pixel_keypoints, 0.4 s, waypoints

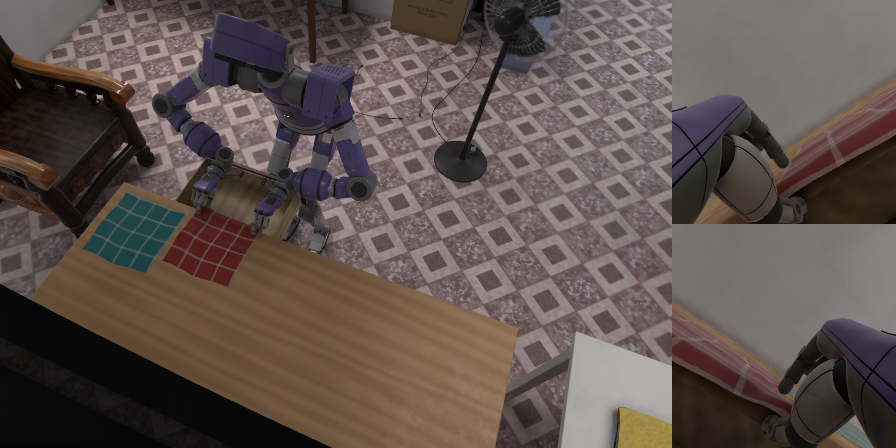R -491 -48 1636, -29 93 21, -24 14 -96, 14, tips 16 27 123, 16 67 124, 7 44 72, -10 40 64. L -282 26 1595, -30 93 21, 25 -14 96, 19, tips 15 -22 124, 15 -70 125, 6 -43 74, -10 -40 66. Base. Camera 2184, 1 -52 -86

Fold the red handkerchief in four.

R374430501368476496364477503t500502500i500498500m500500501r500500501 L431459501423506496419508502t500496500i500505499m500500500r500500499 B500500500
